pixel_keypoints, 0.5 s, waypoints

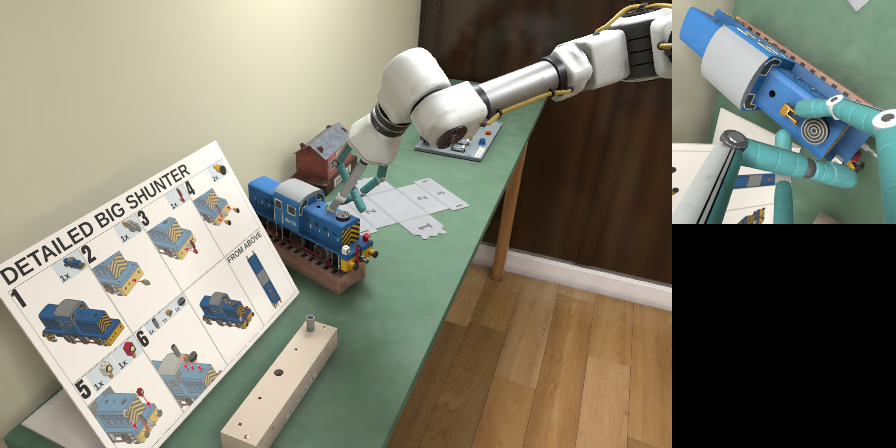R -4 -45 1063, -40 53 75, 62 76 -21, 46, tips 0 53 154, 15 9 199, -15 8 200. Base. Camera 676, 1 -86 -51

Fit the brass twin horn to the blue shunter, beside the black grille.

R519389497492448497501468498t500432545i497498500m503499500 B500501500
